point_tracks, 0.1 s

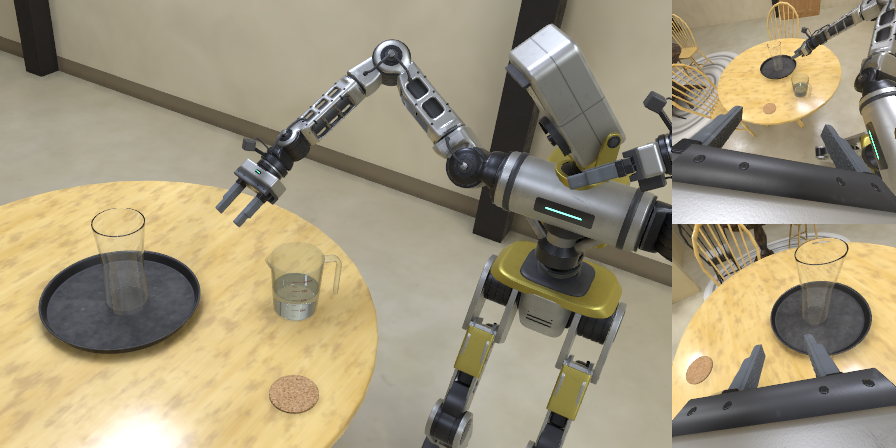R -230 -23 1575, -65 74 -16, -67 -46 59, 56. L 399 -74 1157, -82 25 51, 49 -14 86, 110. Camera 1852, 7 -83 -55
0: (266.1, 172.3, 1.595)
1: (240.0, 220.5, 1.553)
2: (219.6, 204.9, 1.598)
10: (662.2, 154.9, 1.096)
11: (590.8, 173.7, 1.213)
12: (575.0, 180.6, 1.101)

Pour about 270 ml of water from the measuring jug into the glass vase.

0: (279.3, 165.1, 1.610)
1: (260.8, 215.3, 1.569)
2: (237.5, 202.7, 1.604)
10: (662.2, 154.8, 1.096)
11: (590.8, 173.6, 1.213)
12: (575.0, 180.5, 1.101)
